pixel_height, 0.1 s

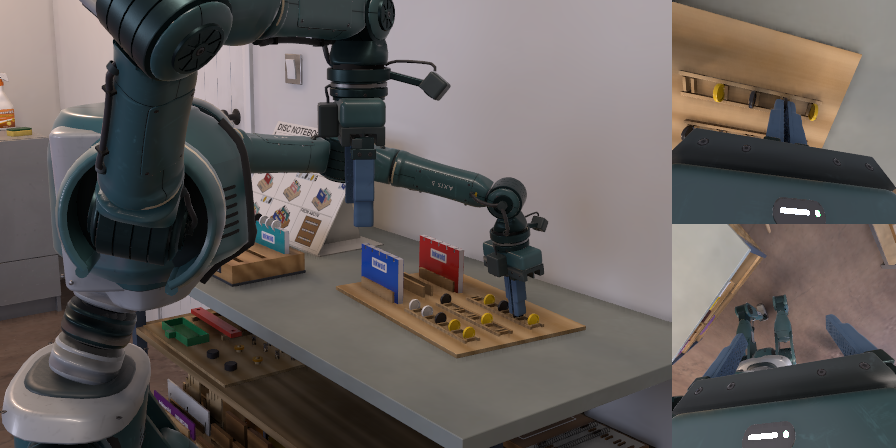R 25 207 966, 0 100 0, 6 0 -100, 110. L 325 514 1499, 15 98 9, 47 1 -88, 4. Base. Camera 546, 0 23 97, 100 0 0

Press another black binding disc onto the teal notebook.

R358203338 L516305035500500500497 B500500500
